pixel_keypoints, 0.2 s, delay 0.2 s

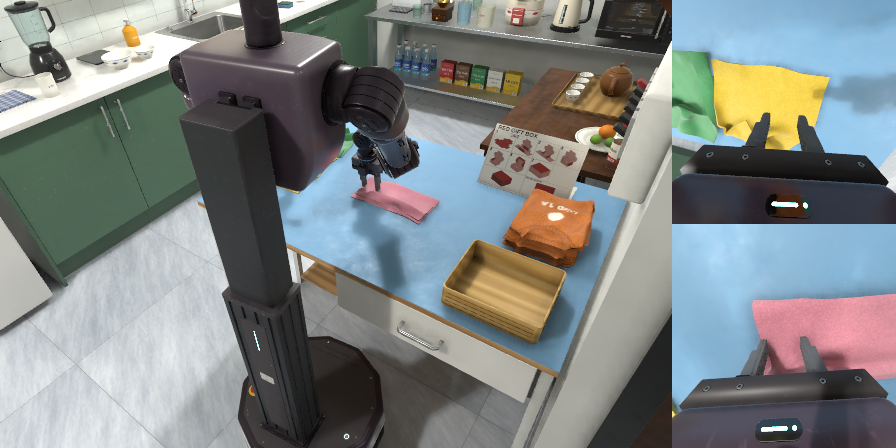R 125 -139 1608, 14 69 71, 80 34 -49, 46. L -157 -267 1617, 13 69 72, -47 68 -56, 39. Base. Camera 1739, -6 -77 -63

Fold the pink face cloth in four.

R532403501528439500541446503 L449346500 B500500500
